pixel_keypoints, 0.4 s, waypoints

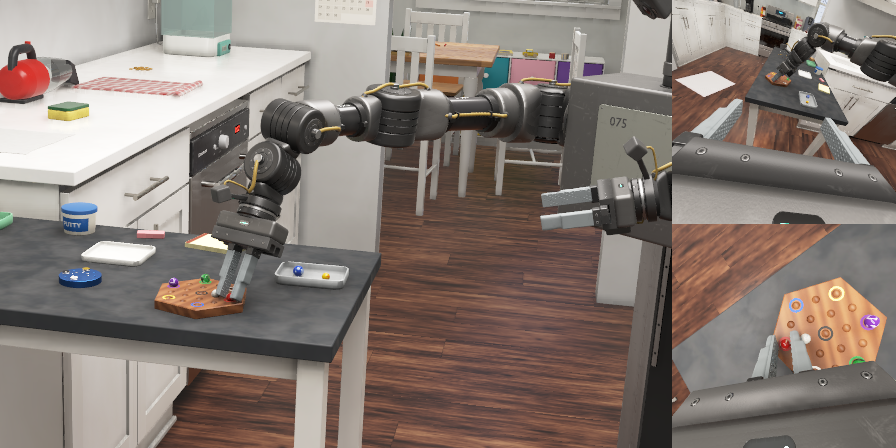R -167 105 1765, -31 93 -18, -84 -18 52, 19. L 319 -20 1670, -97 12 23, 18 -29 94, 110. Camera 1426, 5 -96 -26

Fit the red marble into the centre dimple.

R419491500401600501387594498 L793463500
